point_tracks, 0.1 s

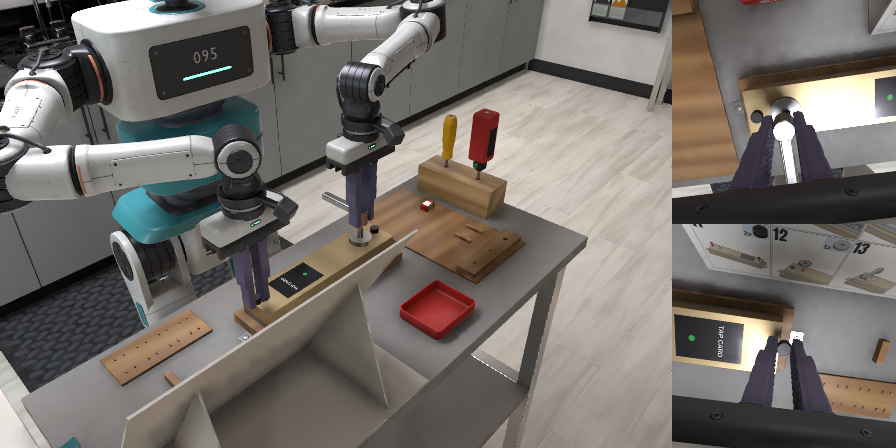R -129 116 924, 2 83 55, -71 41 -58, 16. L 47 -15 1070, 2 83 55, -71 40 -58, 23. Base. Camera 696, -2 -83 -55
0: (246.7, 233.6, 0.857)
1: (263.6, 289.3, 0.934)
2: (246.0, 300.0, 0.913)
10: (360.4, 157.7, 1.004)
11: (352.3, 219.8, 1.058)
12: (368.0, 210.7, 1.083)
base: (0.000, 0.000, 0.000)

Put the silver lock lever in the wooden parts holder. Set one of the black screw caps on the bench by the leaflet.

0: (239.1, 261.1, 0.839)
1: (253.1, 318.1, 0.911)
2: (243.0, 324.5, 0.900)
10: (366.1, 152.0, 1.022)
11: (362.9, 211.5, 1.081)
12: (370.1, 207.3, 1.092)
